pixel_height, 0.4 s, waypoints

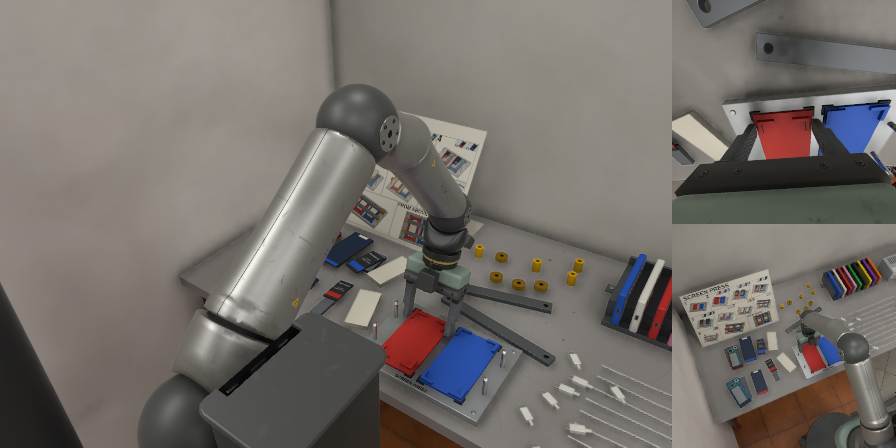R 137 728 767, -16 97 -20, 78 0 -62, 79. Camera 757, -3 55 84, 100 5 0

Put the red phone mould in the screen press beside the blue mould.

R427318029500500500515
